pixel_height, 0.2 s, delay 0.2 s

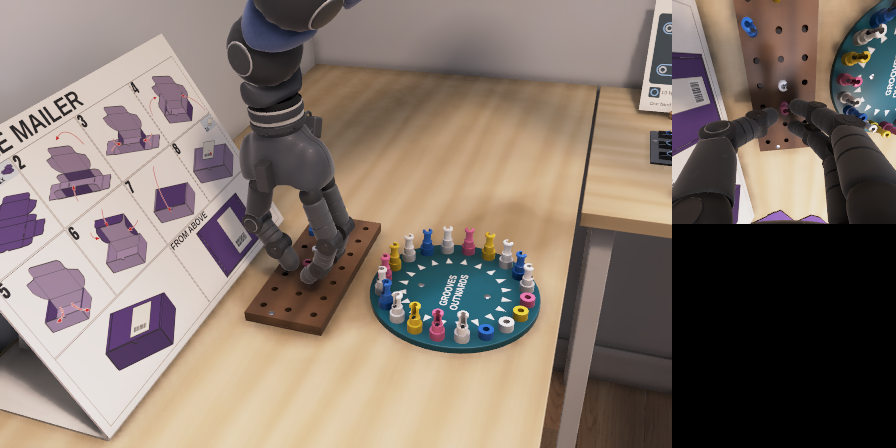R -65 491 708, 7 100 1, 89 -6 -46, 13, tips 0 -19 176, 15 16 178, -15 16 178. Base. Camera 538, -3 53 85, 100 5 0

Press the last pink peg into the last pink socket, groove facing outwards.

R301264038500500500487t500506501i500492500m500492500 B500500500
